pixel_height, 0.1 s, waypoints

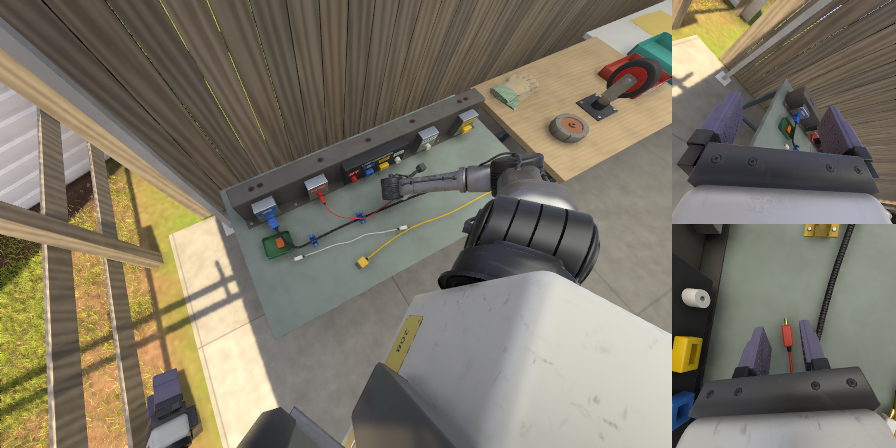R 280 785 473, 52 70 49, 69 0 -73, 38. L -361 558 -151, -52 24 82, 50 -70 52, 94. Base. Head -57 69. Camera 838, 0 93 36, 100 0 0

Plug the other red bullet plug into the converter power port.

R405185042501499501500 L161389280500500500500 B500500500 E501500
